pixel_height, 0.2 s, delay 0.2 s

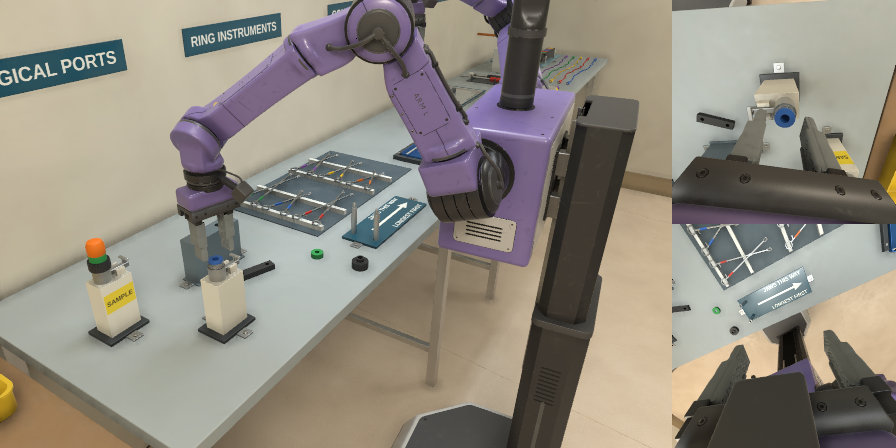R 156 248 1324, 0 100 0, 74 0 67, 94. L -219 489 842, 0 100 0, -73 0 -68, 43. Base. Camera 671, 0 47 89, 100 0 0

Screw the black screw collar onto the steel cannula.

R401055423 L214246182500500500500 B500500500
